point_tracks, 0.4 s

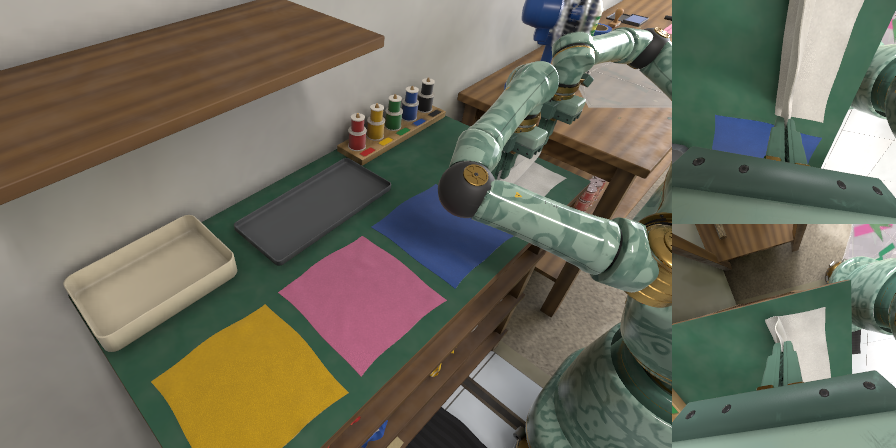R 503 -208 1067, 1 72 70, 68 50 -53, 2. L 374 -117 977, 0 72 69, 68 51 -53, 2. Base. Camera 1480, 0 -72 -69
0: (557.5, 92.8, 0.984)
1: (536.5, 136.3, 1.073)
2: (544.9, 140.0, 1.062)
10: (517.3, 123.7, 0.894)
11: (506.1, 172.9, 0.971)
12: (497.5, 168.5, 0.983)
base: (0.000, 0.000, 0.000)

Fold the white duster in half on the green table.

0: (557.6, 92.8, 0.984)
1: (536.2, 136.2, 1.074)
2: (545.3, 140.1, 1.061)
10: (517.3, 123.6, 0.894)
11: (506.5, 173.0, 0.971)
12: (497.1, 168.2, 0.984)
